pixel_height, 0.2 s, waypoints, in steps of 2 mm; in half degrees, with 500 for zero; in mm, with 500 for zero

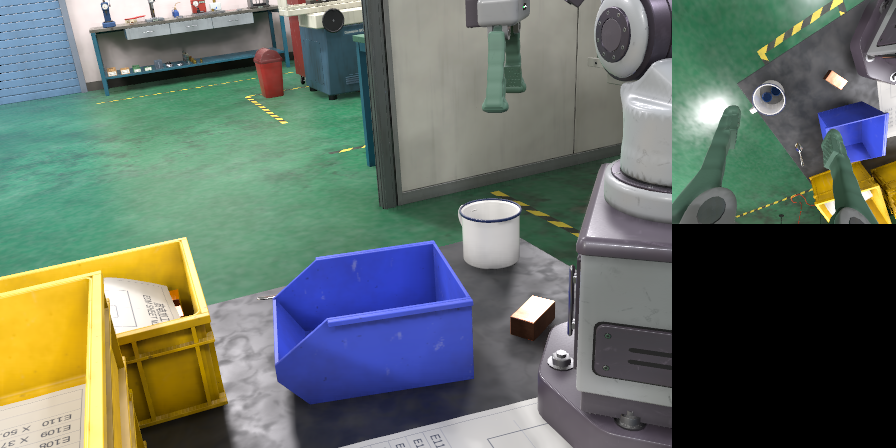R 201 173 829, 0 100 0, -43 0 -90, 100. Camera 1208, -4 37 93, 99 11 0

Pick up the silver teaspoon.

R504092518500500500496
